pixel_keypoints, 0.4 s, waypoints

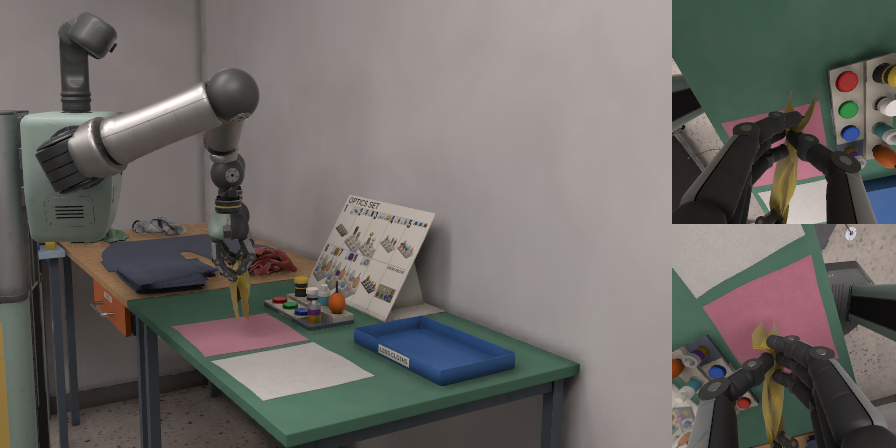R -245 116 1780, 0 98 18, -98 3 -18, 0, tips 0 -20 142, 23 -9 142, 0 -3 145, -23 -8 142. L -264 86 1958, 0 99 17, 98 -3 18, 0, tips 0 12 142, 23 10 142, 0 -5 148, -23 1 143. Base. Camera 566, 0 -99 -17

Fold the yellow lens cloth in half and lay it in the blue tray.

R392497499t500511495i500500499m500491496r500498498 L395479499402548499391549499t500486493i500500500m500516493r500503498 B510493427
